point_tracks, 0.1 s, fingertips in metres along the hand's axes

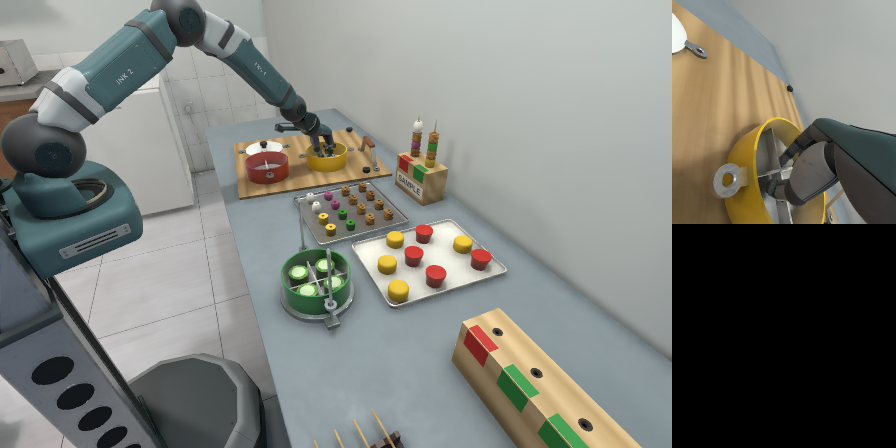R -31 -223 1169, 22 81 54, 51 -57 65, 14, tips 15 26 124, 15 67 125, 6 43 74. Base. Camera 1382, -2 -81 -58
0: (317.2, 121.7, 1.104)
1: (323.2, 158.6, 1.158)
2: (328.5, 154.2, 1.180)
3 thumb: (0.015, 0.026, 0.124)
4 index: (0.015, 0.067, 0.125)
5 middle: (0.006, 0.043, 0.074)
base: (0.000, 0.000, 0.000)

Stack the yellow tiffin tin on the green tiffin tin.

0: (317.1, 121.6, 1.104)
1: (323.8, 158.1, 1.160)
2: (328.0, 154.5, 1.178)
3 thumb: (0.015, 0.031, 0.124)
4 index: (0.015, 0.063, 0.125)
5 middle: (0.006, 0.044, 0.074)
